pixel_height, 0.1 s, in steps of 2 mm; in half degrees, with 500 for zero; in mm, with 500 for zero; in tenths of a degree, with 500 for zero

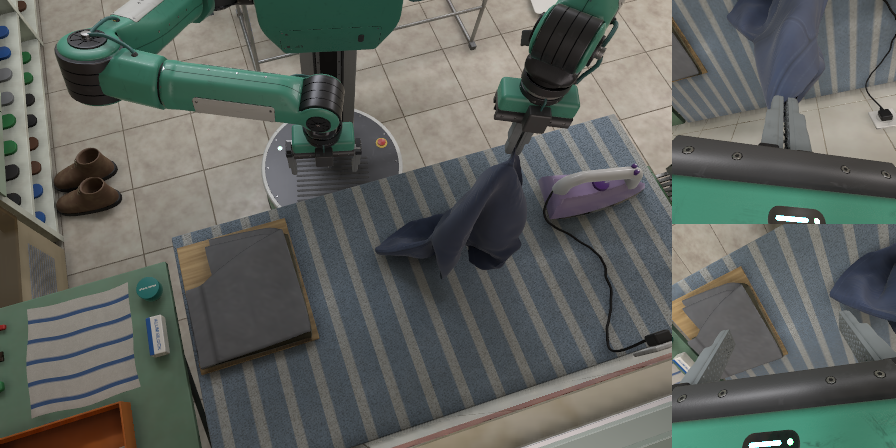R -30 877 486, 0 100 0, 100 0 6, 110. L 291 715 433, -3 98 -17, 99 0 -15, 3. Base. Camera 2037, -1 93 38, 100 1 0

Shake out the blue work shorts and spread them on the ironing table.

R324165580500500500500 L518138671500500500501
